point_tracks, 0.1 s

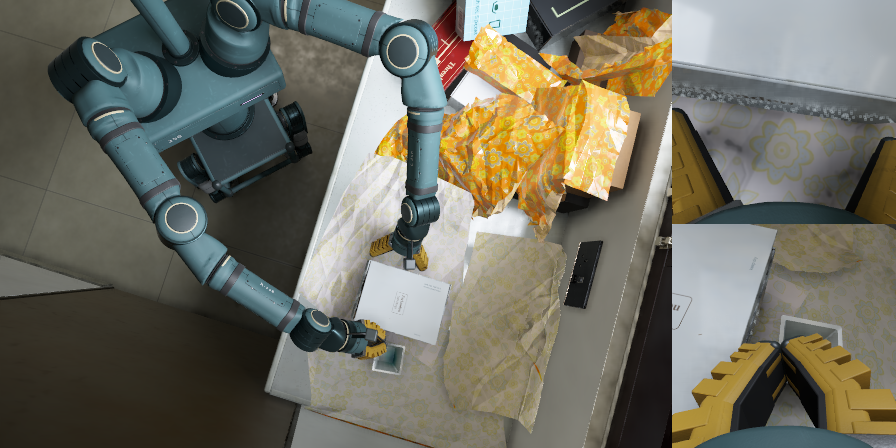R 98 270 1124, 77 27 58, 1 90 -43, 0. L 154 89 1232, -16 62 77, -96 -28 3, 86. Camera 2060, 0 -8 -100
0: (337.6, 334.0, 1.054)
1: (377.5, 336.9, 1.129)
2: (377.9, 345.7, 1.120)
10: (409.8, 229.3, 1.140)
11: (376.1, 252.5, 1.233)
12: (416.9, 264.5, 1.231)

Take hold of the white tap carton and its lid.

0: (338.3, 330.2, 1.055)
1: (378.0, 333.4, 1.129)
2: (378.5, 342.2, 1.120)
10: (408.6, 232.9, 1.138)
11: (375.0, 255.8, 1.232)
12: (415.9, 267.8, 1.229)
